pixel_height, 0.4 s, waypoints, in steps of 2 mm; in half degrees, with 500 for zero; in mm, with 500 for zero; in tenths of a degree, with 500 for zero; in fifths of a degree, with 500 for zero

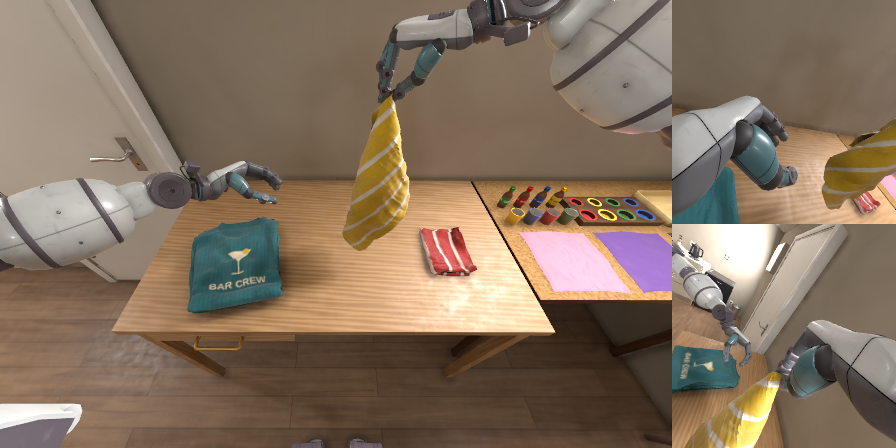R 108 204 540, -34 93 15, -85 -37 37, 0, tips 19 50 153, 31 63 155, 5 59 154. L -182 465 538, 85 53 -1, -1 0 -100, 50, tips 22 -23 153, 30 -93 155, 6 -93 155. Base. Head 0 49. Camera 1546, 0 75 66, 100 0 0

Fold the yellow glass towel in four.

R387093672499476500500t506530487i497478490m502492495 L272189540500500500501t500500500i500501500m500500499 B500500500
